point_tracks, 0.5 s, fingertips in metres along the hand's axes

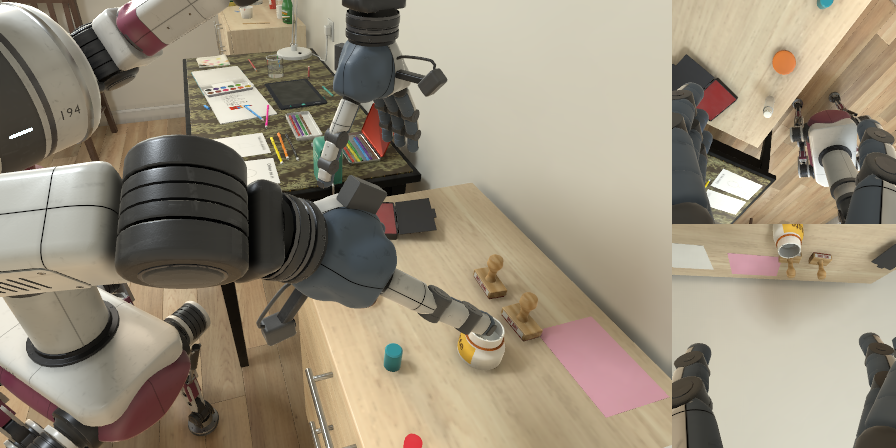R 77 42 415, 70 20 69, -52 -52 68, 126, tips 0 -76 145, 23 103 129, 0 74 147, -23 103 129. L 40 -93 589, 0 80 60, -70 43 -57, 126, tips 0 76 145, 23 -74 147, 0 -74 147, -23 -74 147. Camera 1391, 0 -80 -61
0: (325.8, 247.0, 0.332)
1: (474.5, 319.4, 0.365)
2: (372.2, 226.8, 0.464)
3 thumb: (0.000, -0.076, 0.145)
4 index: (0.023, 0.103, 0.129)
5 middle: (0.000, 0.074, 0.147)
6 ring: (-0.023, 0.103, 0.129)
10: (369.7, 61.6, 0.517)
11: (326.3, 173.4, 0.547)
12: (399.0, 135.7, 0.631)
13 thumb: (0.000, 0.076, 0.145)
14 index: (0.023, -0.074, 0.147)
15 middle: (0.000, -0.074, 0.147)
16 ring: (-0.023, -0.074, 0.147)

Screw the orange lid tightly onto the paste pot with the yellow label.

0: (329.8, 271.1, 0.345)
1: (471.7, 340.2, 0.379)
2: (373.4, 245.0, 0.478)
3 thumb: (0.000, -0.075, 0.145)
10: (371.7, 81.4, 0.529)
11: (328.2, 189.3, 0.560)
12: (399.3, 150.8, 0.643)
